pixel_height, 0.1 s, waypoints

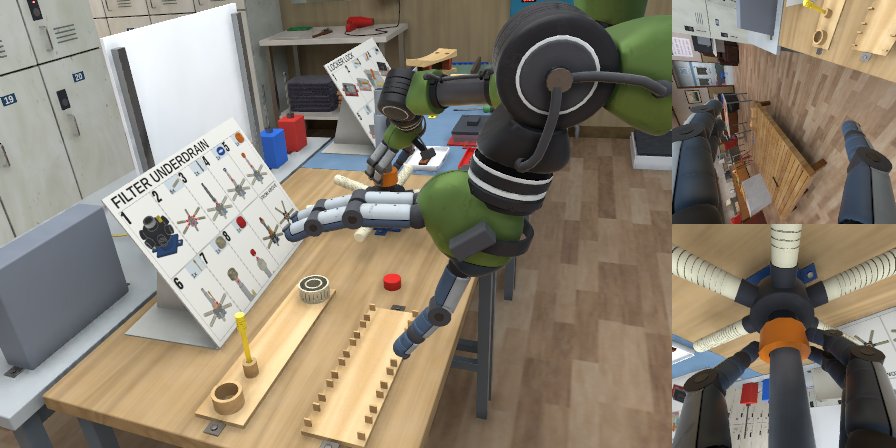R 63 467 1144, -35 88 32, -69 -2 -72, 46, tips 0 -32 145, 12 31 146, -12 31 146. L -7 274 418, -81 56 17, 55 83 -12, 126, tips 0 75 145, 12 -74 147, -12 -74 147. Base. Camera 590, -4 45 89, 100 10 0

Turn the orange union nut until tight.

R385171123501556499486t500521494i500486497m500484496 L356284316499500499500i500500500m500500500 B500500500
